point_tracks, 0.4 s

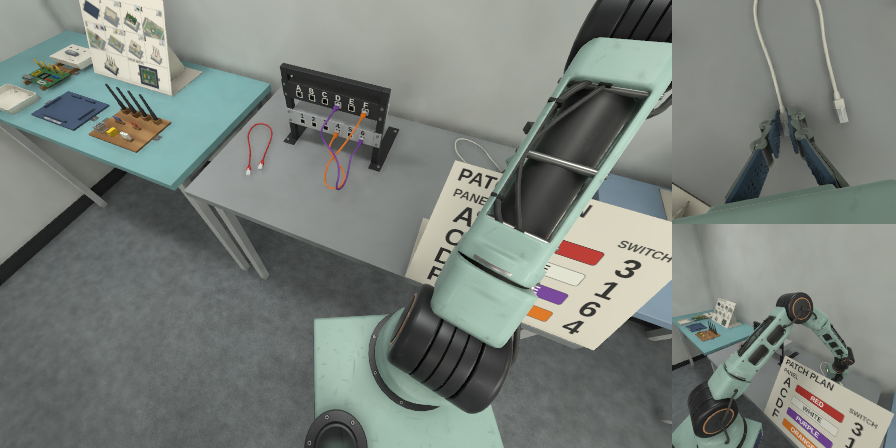R 465 -119 800, -11 23 97, 94 -29 17, 12. Base. Camera 642, 0 -53 -85
0: (522.7, 165.5, 0.684)
1: (486.6, 184.4, 0.797)
2: (495.6, 181.6, 0.803)
base: (0.000, 0.000, 0.000)

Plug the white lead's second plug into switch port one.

0: (512.8, 158.6, 0.674)
1: (482.8, 176.7, 0.791)
2: (489.6, 176.5, 0.791)
